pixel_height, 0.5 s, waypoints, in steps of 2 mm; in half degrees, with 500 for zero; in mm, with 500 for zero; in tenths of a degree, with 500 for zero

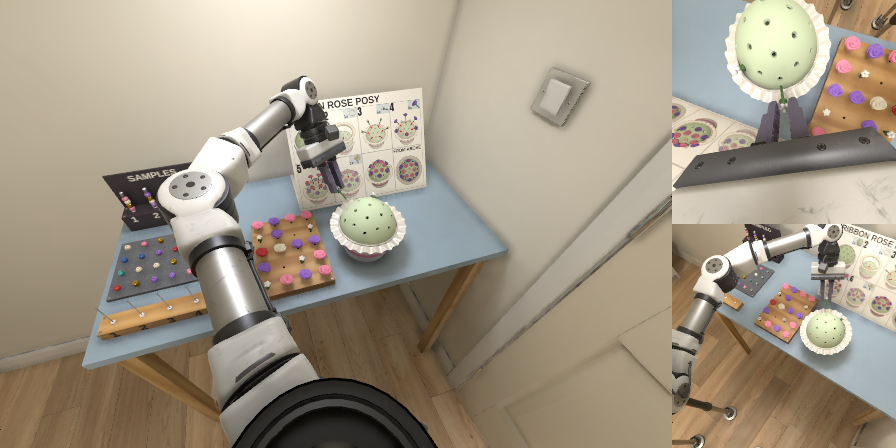R 1 453 562, 36 87 -34, -68 -1 -74, 15. Base. Camera 1378, 0 72 69, 100 0 0

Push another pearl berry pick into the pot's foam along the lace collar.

R342193456500501501497 B500500500
